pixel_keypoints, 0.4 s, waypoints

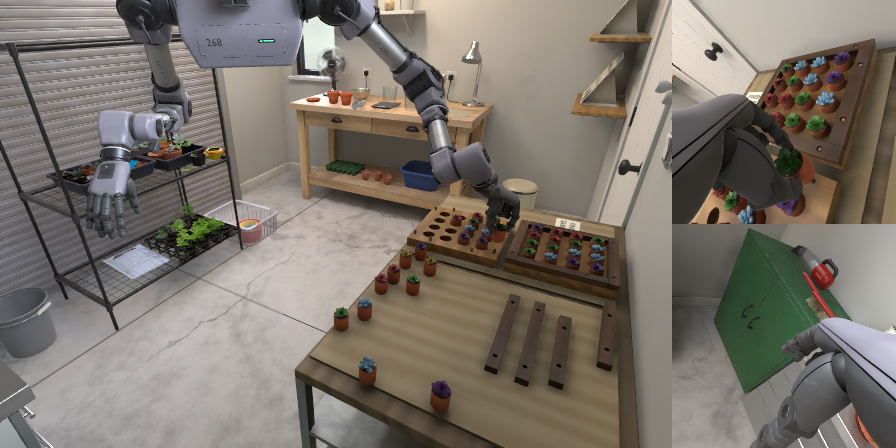R -492 -8 917, 2 88 47, 5 46 -88, 96, tips 15 -12 123, 26 105 124, 5 106 125, -16 106 122, -40 102 103. L 437 10 1041, 3 88 47, -95 17 -26, 16, tips 15 -24 124, 22 -67 125, 5 -45 63, -12 -42 56, -28 -40 51. Base. Camera 622, -2 -89 -46

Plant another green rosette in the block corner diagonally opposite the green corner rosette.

R277422501302478501281510501 L668442501658505503664503499t502489498i499511497m500500500r500500500l500500500 B457452500
